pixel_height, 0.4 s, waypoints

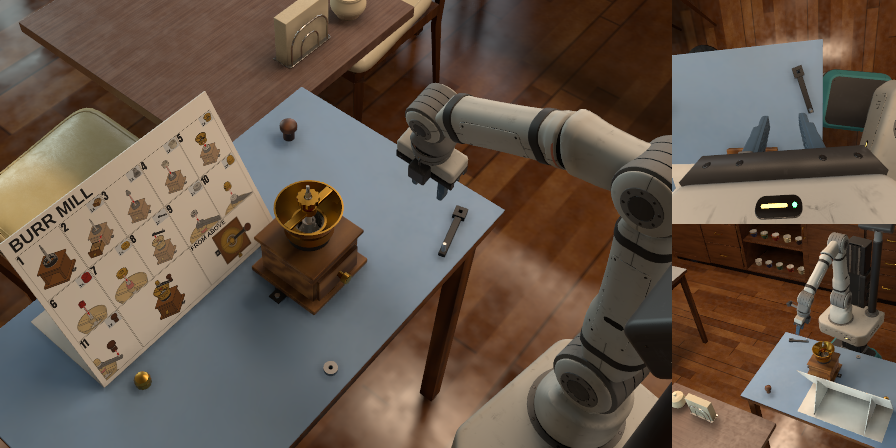R 174 1101 915, 8 98 19, 78 6 -63, 42. Camera 1245, 1 80 60, 100 -1 0

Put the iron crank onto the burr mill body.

R461201057504471490500
